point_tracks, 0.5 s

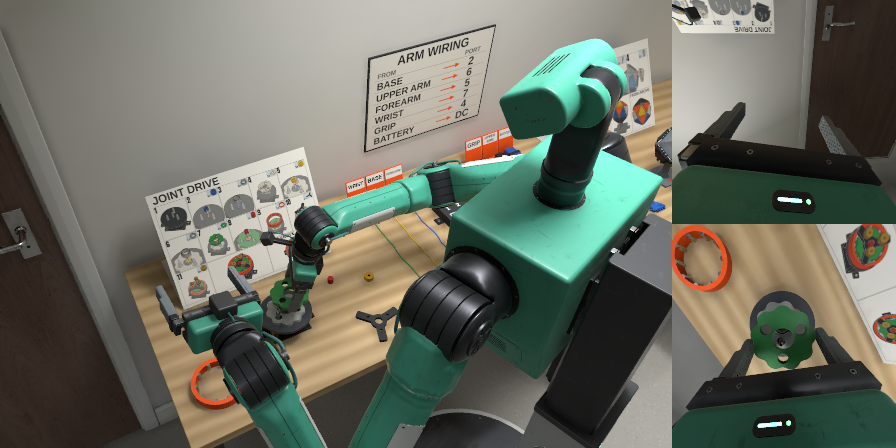R -104 155 1393, -29 71 64, -13 -69 71, 90. L -221 97 959, -54 -53 66, -83 22 -51, 110. Base. Camera 1996, 1 -72 -69
0: (303.9, 254.5, 1.316)
1: (292.3, 308.1, 1.354)
2: (288.9, 271.6, 1.432)
10: (228.8, 332.1, 0.880)
11: (157.5, 294.9, 0.926)
12: (234.6, 273.0, 0.992)
base: (0.000, 0.000, 0.000)

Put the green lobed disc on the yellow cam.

0: (298.0, 258.6, 1.323)
1: (286.7, 310.3, 1.363)
2: (283.0, 277.0, 1.434)
10: (229.3, 331.7, 0.880)
11: (158.0, 294.4, 0.926)
12: (235.1, 272.7, 0.992)
